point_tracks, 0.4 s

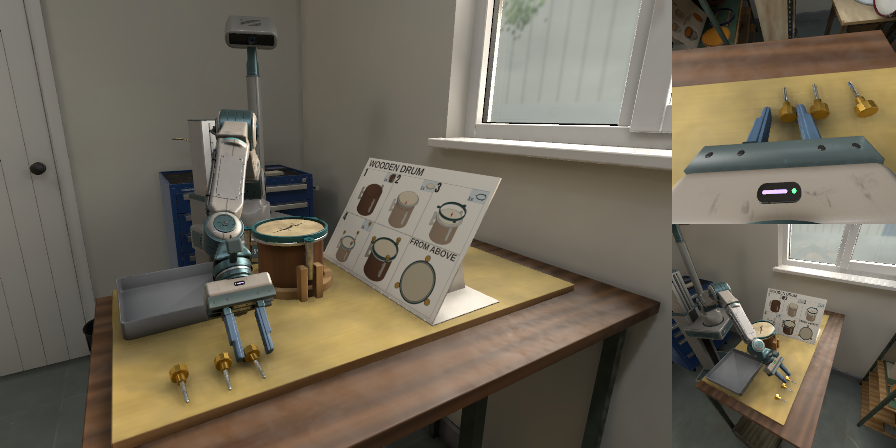R -131 199 614, 36 80 -48, -88 12 -46, 36. Base. Camera 1252, 0 -96 -27
0: (234.9, 282.1, 0.672)
1: (269.9, 343.1, 0.627)
2: (235.3, 352.7, 0.601)
base: (0.000, 0.000, 0.000)

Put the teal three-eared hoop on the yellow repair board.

0: (232.9, 256.1, 0.685)
1: (267.1, 314.7, 0.644)
2: (233.8, 322.0, 0.615)
